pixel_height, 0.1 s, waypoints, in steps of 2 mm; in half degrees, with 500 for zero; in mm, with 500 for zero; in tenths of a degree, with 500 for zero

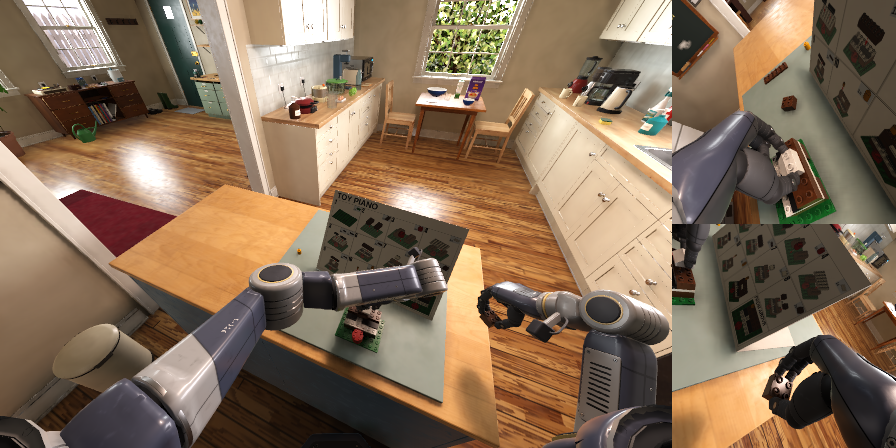R 386 540 268, 0 100 0, -31 0 95, 25, tips 14 26 124, 24 65 125, 5 66 125, -10 43 56, -22 42 51. L 88 599 334, 0 100 0, 93 0 -38, 14, tips 15 -26 124, 15 -67 125, 6 -45 63, -10 -42 56, -22 -42 51. Base. Camera 1555, 0 66 75, 100 0 0

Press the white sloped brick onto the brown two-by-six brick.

R491315507500499500486t505542481i497478491m501481491r500500500l500500500 L365304476500497500486t502478493i503521493m500500500r501501501l501501500 B500500500
